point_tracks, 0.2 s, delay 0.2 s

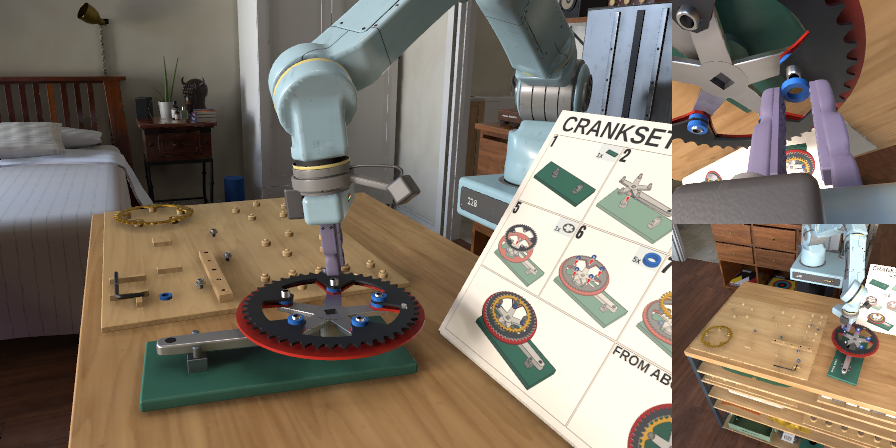R -2 45 653, 12 95 27, 16 -29 94, 16. Base. Camera 1156, 1 -96 -29
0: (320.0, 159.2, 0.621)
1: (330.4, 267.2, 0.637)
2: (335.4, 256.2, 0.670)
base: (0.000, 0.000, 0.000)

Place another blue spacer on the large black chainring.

0: (320.2, 162.4, 0.622)
1: (331.0, 269.2, 0.641)
2: (335.1, 260.1, 0.668)
